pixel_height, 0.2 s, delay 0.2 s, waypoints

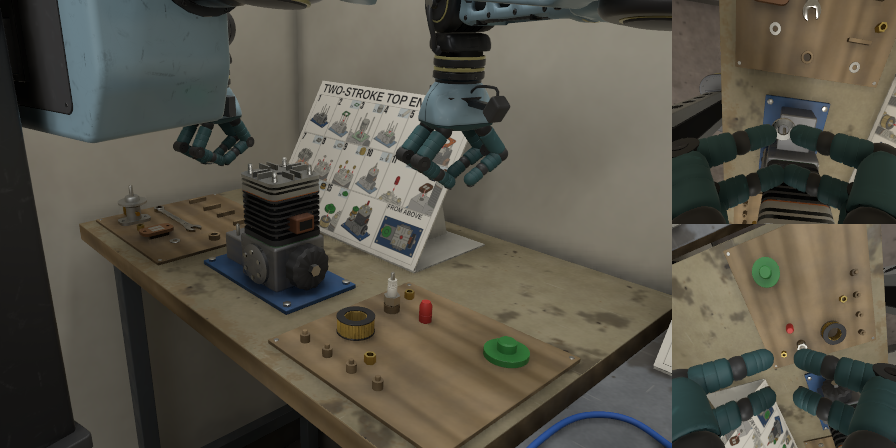R 143 217 723, 0 100 1, -93 0 -38, 14, tips 19 -15 109, 19 15 109, -19 15 109, -19 -15 109. L -196 254 967, 0 100 0, 67 0 75, 9, tips 19 12 110, 19 -13 110, -19 -7 107, -19 6 108. Base. Camera 412, 0 34 94, 100 0 0

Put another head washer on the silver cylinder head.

R450188195500502501501t500500500i500500500m500499500r500500499 L243152190499472500491t500496498i500505497m500502500r500498499 B501500500
